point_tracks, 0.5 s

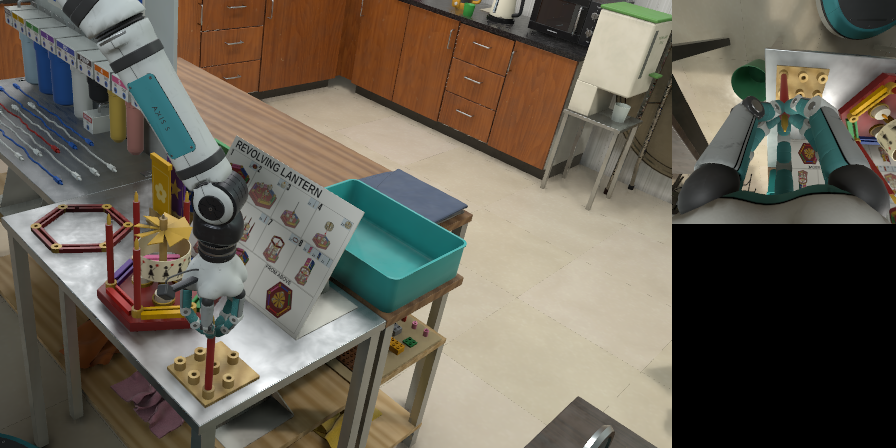R -210 173 1130, -14 85 50, 9 -50 86, 8, tips 0 -11 146, 12 -4 146, 8 10 146, -7 10 146, -11 -4 147. Base. Camera 1715, 14 -85 -50
0: (215.0, 267.2, 1.070)
1: (209.3, 330.5, 1.118)
2: (213.4, 320.0, 1.142)
3: (0.000, -0.011, 0.146)
4: (0.012, -0.004, 0.146)
5: (0.008, 0.010, 0.146)
6: (-0.007, 0.010, 0.146)
7: (-0.011, -0.004, 0.147)
base: (0.000, 0.000, 0.000)

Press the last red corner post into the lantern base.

0: (214.8, 255.0, 1.062)
1: (209.1, 319.2, 1.110)
2: (213.2, 308.9, 1.135)
3: (0.000, 0.007, 0.135)
4: (-0.011, 0.004, 0.129)
5: (-0.008, -0.012, 0.129)
6: (0.009, -0.012, 0.129)
7: (0.014, 0.004, 0.128)
